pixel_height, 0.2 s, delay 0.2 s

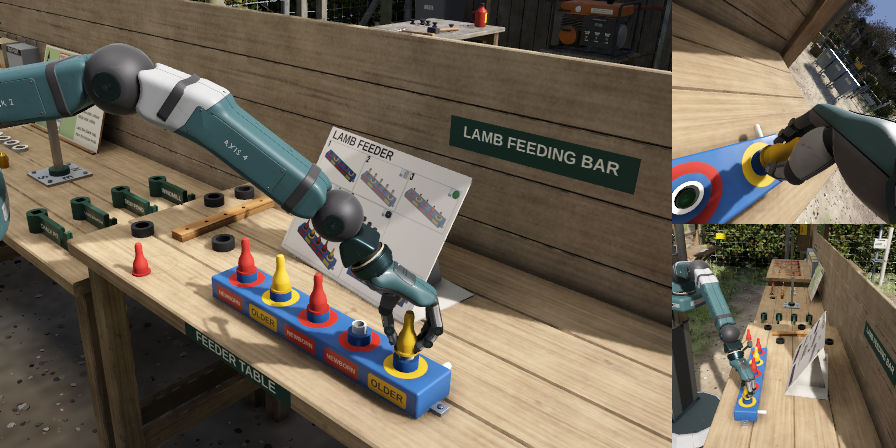R 120 597 890, 0 100 0, 99 0 -16, 24, tips 16 24 124, 24 64 126, 7 63 126. Base. Camera 698, 0 41 91, 100 -1 0

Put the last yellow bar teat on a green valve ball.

R408343092500500500485t500513497i499494498m500493498 B500500500
